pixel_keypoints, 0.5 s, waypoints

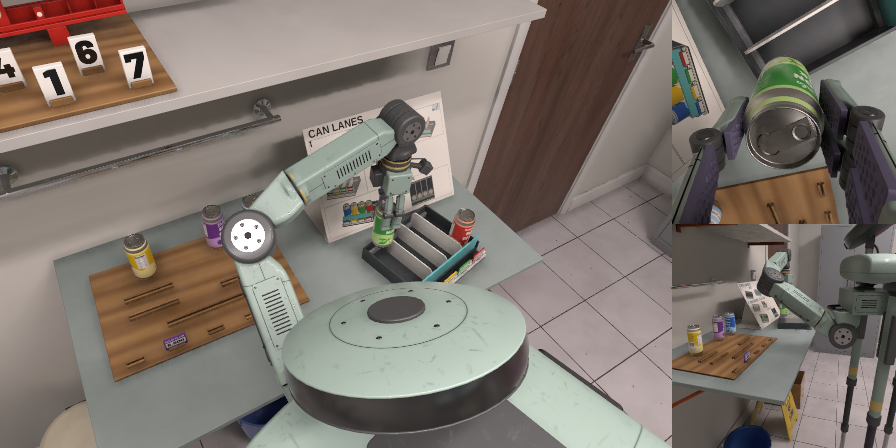R 116 -24 1105, -4 70 72, 23 70 -67, 50. Base. Camera 948, 4 -69 -72

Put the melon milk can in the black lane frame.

R629424518612469515622497520 B500500500
